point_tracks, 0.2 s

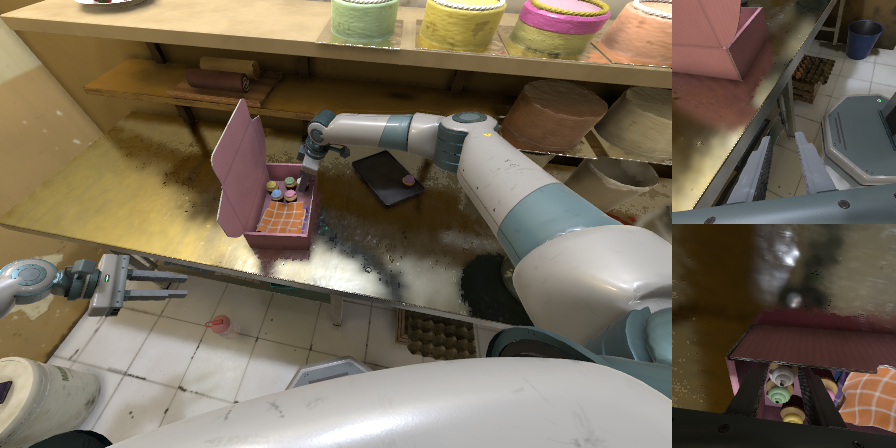R -115 -144 866, -32 42 85, -17 86 -49, 41. L -406 164 648, 67 22 71, 33 77 -55, 33. Base. Head -12 54. Camera 661, 0 -58 -81
0: (310.4, 160.4, 0.764)
1: (304.2, 175.4, 0.881)
2: (300.1, 188.9, 0.851)
10: (121.7, 283.6, 0.562)
11: (180.3, 294.9, 0.633)
12: (180.5, 276.4, 0.662)
base: (0.000, 0.000, 0.000)
head: (-0.201, 0.948)

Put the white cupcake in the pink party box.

0: (310.5, 161.6, 0.769)
1: (304.3, 176.4, 0.885)
2: (300.3, 189.7, 0.856)
